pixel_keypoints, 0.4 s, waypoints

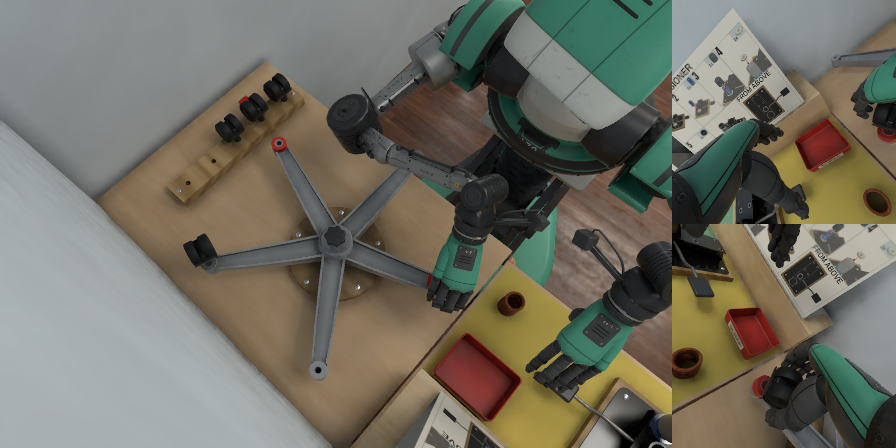R 226 115 925, -3 35 94, -23 91 -35, 65, tips 15 7 124, 21 88 126, 4 87 126, -13 88 122, -27 87 110. L 361 197 796, 2 38 93, 69 -68 26, 96, tips 15 12 123, 21 -106 124, 4 -106 125, -13 -107 122, -28 -104 102. Base. Camera 1038, -2 -38 -92

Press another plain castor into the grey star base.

R636559481620555482614615484t500499500i500499500m500499499r500500500l500502500 L750658500 B500500500
